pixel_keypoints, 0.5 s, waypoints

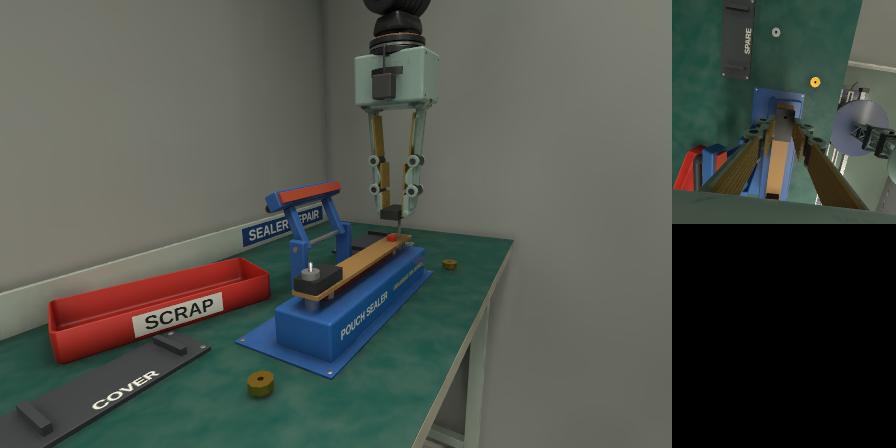R 106 -40 642, 3 97 23, 85 10 -52, 33. Camera 257, -3 -97 -23

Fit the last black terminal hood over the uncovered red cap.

R559367502553471489563471516
